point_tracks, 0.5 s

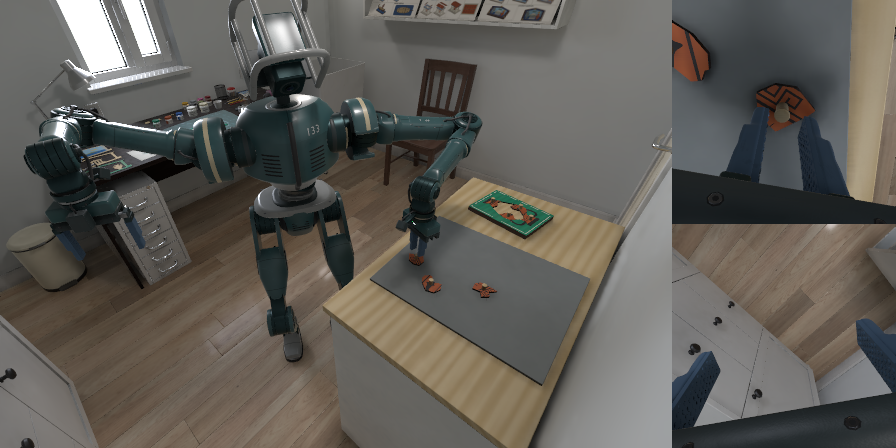R -480 50 702, 5 79 61, 97 -19 16, 110. L 244 75 991, 5 79 61, -46 -52 72, 25. Base. Camera 732, -5 -79 -61
0: (79.6, 199.7, 0.629)
1: (75.7, 252.9, 0.692)
2: (141.7, 240.5, 0.713)
10: (420.4, 215.7, 0.918)
11: (411.5, 243.6, 1.007)
12: (421.1, 252.3, 0.974)
base: (0.000, 0.000, 0.000)

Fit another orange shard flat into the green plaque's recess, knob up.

10: (419.6, 223.4, 0.931)
11: (411.0, 250.0, 1.021)
12: (420.5, 258.9, 0.988)
